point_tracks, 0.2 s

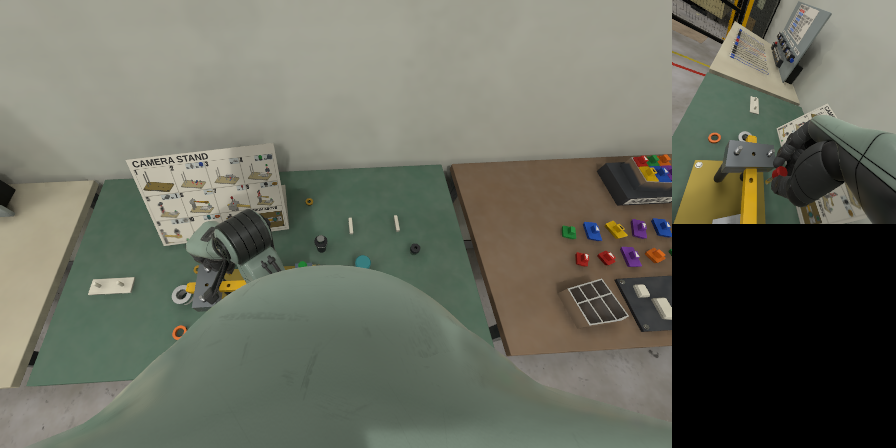R -260 95 710, 1 49 87, -87 -42 25, 9, tips 20 42 149, 32 72 150, 8 69 150, -13 51 68. Base. Camera 942, 0 -49 -87
0: (201.9, 241.6, 0.605)
1: (227.3, 267.2, 0.706)
2: (217.3, 261.5, 0.713)
3: (0.020, 0.042, 0.149)
4: (0.032, 0.072, 0.150)
5: (0.008, 0.069, 0.150)
6: (-0.013, 0.051, 0.068)
base: (0.000, 0.000, 0.000)

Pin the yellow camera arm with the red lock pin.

0: (179.3, 248.3, 0.601)
1: (205.7, 272.0, 0.704)
2: (198.8, 268.2, 0.708)
3: (0.021, 0.056, 0.145)
4: (0.030, 0.064, 0.147)
5: (0.008, 0.062, 0.147)
